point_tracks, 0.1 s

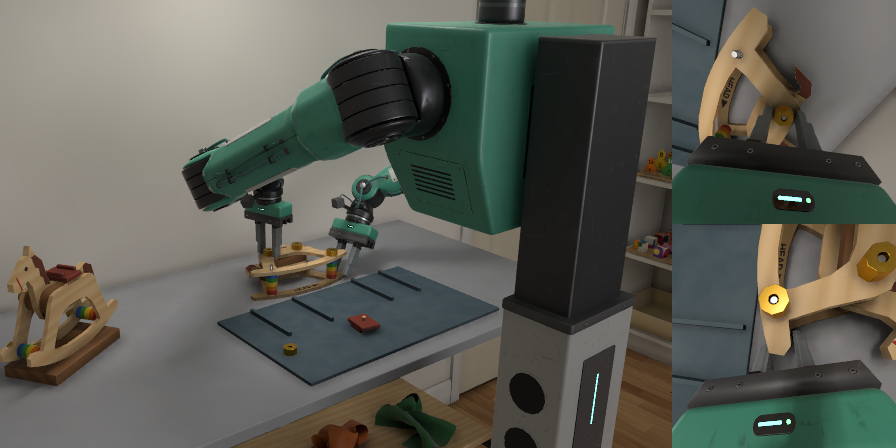R 11 112 1791, -34 93 -17, -82 -20 54, 27. L -160 61 1736, -1 95 30, -81 -19 55, 35. Base. Camera 673, 2 -95 -31
0: (355.8, 223.5, 1.811)
1: (347.4, 270.9, 1.778)
2: (331.8, 266.5, 1.804)
10: (267.2, 200.1, 1.699)
11: (259.2, 246.2, 1.751)
12: (276.8, 251.0, 1.721)
base: (0.000, 0.000, 0.000)

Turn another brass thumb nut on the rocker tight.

0: (355.8, 223.5, 1.811)
1: (347.5, 270.9, 1.778)
2: (331.8, 266.5, 1.804)
10: (267.0, 200.0, 1.699)
11: (256.4, 248.0, 1.738)
12: (279.3, 249.0, 1.733)
